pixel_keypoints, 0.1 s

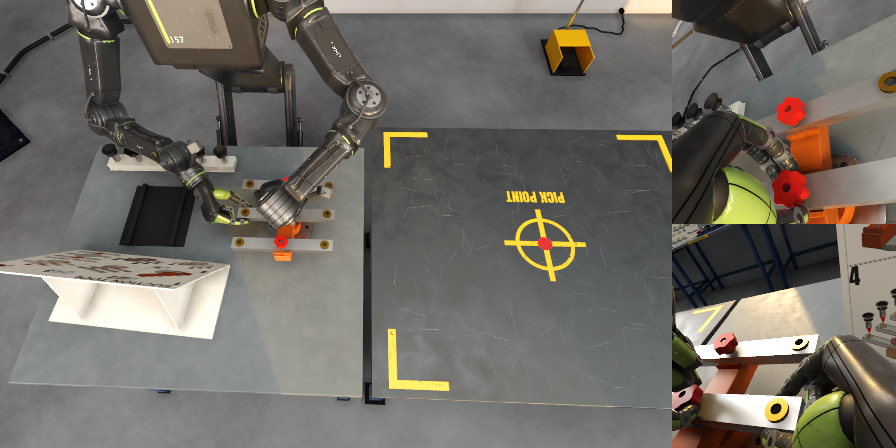R -233 -25 1011, 85 28 44, -7 89 -44, 14, tips 15 25 124, 15 64 125, 6 45 62, -10 43 56, -22 42 51. L -130 -35 987, 2 46 89, 32 84 -44, 26, tips 16 -25 124, 24 -67 125, 6 -65 125, -10 -43 56, -22 -42 51. Base. Camera 965, -3 -45 -89

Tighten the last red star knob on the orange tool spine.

R363463500410479497408490503t505536485i506470486m500500500r500500500l501499501 L441438500451490498444465501t500503500i500496500m500496500r500500500l500500500 B500500500
